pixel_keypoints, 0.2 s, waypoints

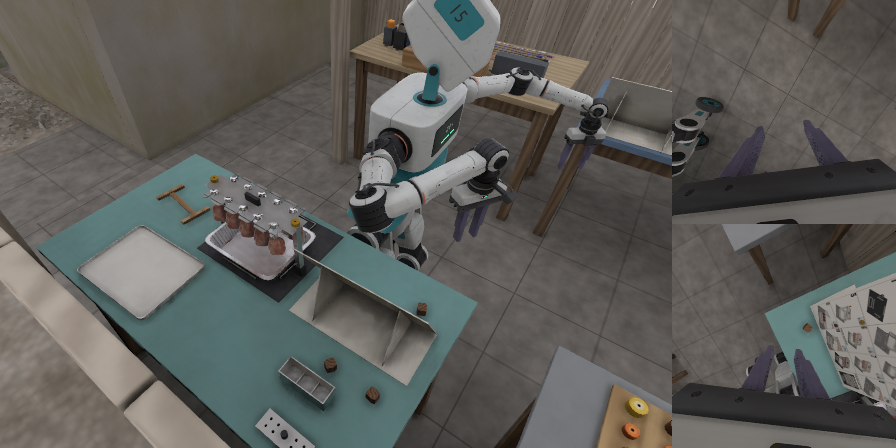R 352 26 1096, 0 71 70, -94 25 -24, 39. L 967 -242 1661, 1 71 70, 100 -2 1, 72. Base. Camera 1091, -1 -71 -70

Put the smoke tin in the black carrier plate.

R638463500636509500618516500 L744374500743411500721412500 B500500494
